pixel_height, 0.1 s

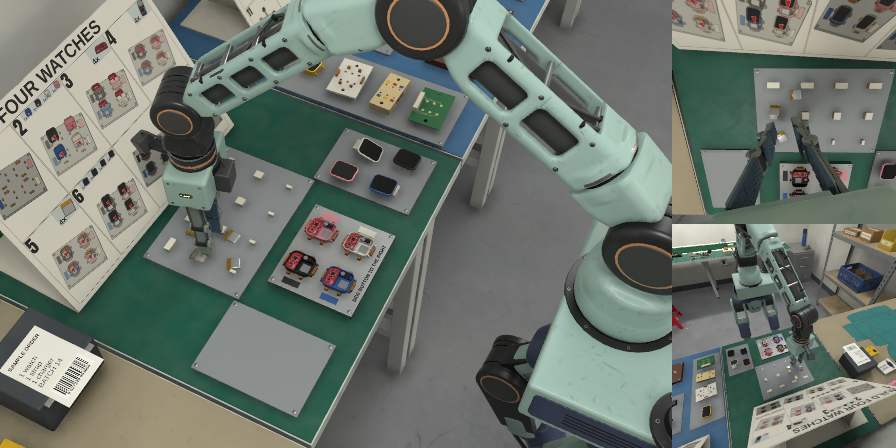R -189 1053 723, 0 100 0, 19 0 98, 28. Base. Camera 1114, 0 82 57, 100 0 0

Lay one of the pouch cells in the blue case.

R194236056501531501500 B500500500
